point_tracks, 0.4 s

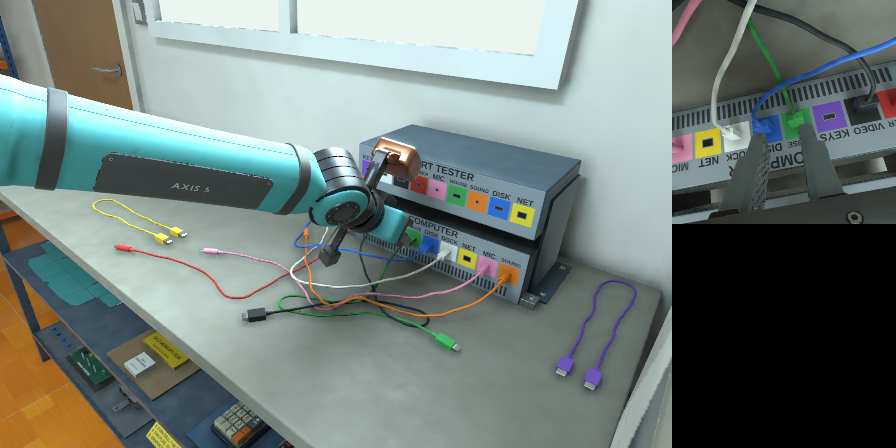R 104 23 773, 49 32 81, -75 -32 58, 25. Base. Camera 465, 1 -89 -46
0: (365.0, 213.1, 0.675)
1: (406.1, 240.8, 0.760)
2: (384.6, 232.1, 0.786)
base: (0.000, 0.000, 0.000)

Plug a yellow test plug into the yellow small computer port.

0: (296.0, 176.7, 0.703)
1: (338.2, 222.1, 0.775)
2: (321.3, 213.4, 0.805)
